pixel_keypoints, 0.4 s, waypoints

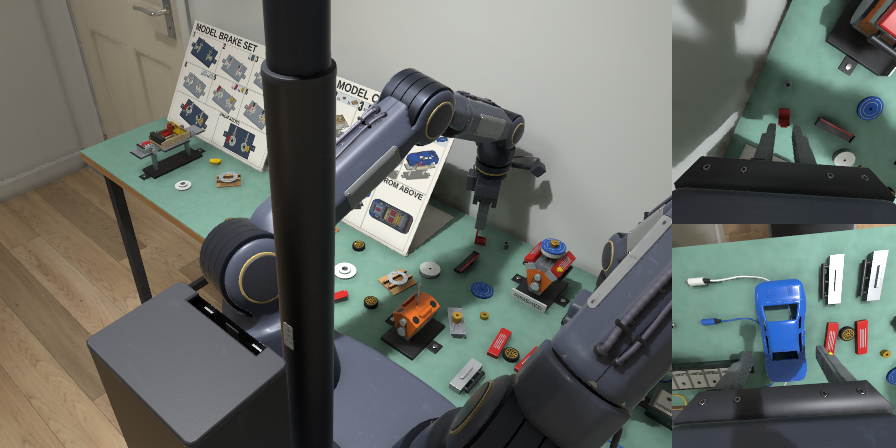R 402 224 898, -1 79 61, -74 -42 52, 89. L 314 -9 1224, -1 79 61, -33 58 -75, 23. Base. Camera 807, 1 -79 -62

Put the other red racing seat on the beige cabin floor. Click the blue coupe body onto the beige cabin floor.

R765661531 L652436512641514512644496511 B500500500
